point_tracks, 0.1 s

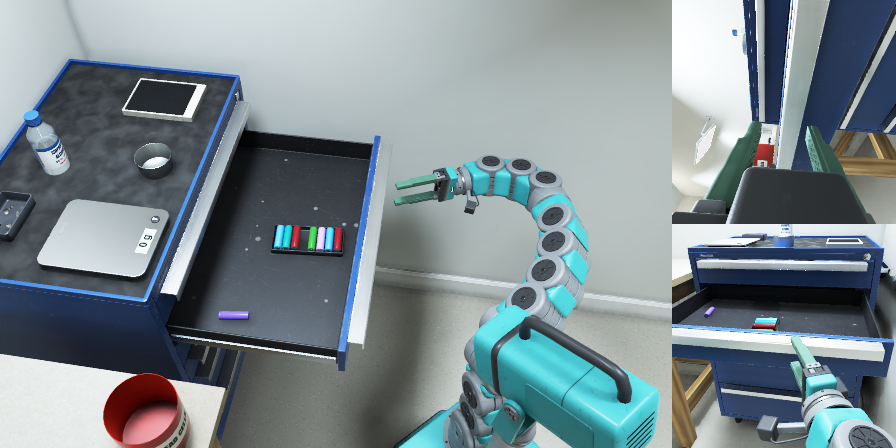R 155 -74 1466, -97 20 -16, 0 63 78, 46. Camera 1926, 0 -63 -78
0: (445.5, 183.2, 1.486)
1: (400.2, 183.3, 1.441)
2: (398.0, 201.4, 1.492)

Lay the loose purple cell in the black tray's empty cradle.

0: (446.8, 178.7, 1.473)
1: (401.2, 178.6, 1.428)
2: (398.9, 197.1, 1.479)
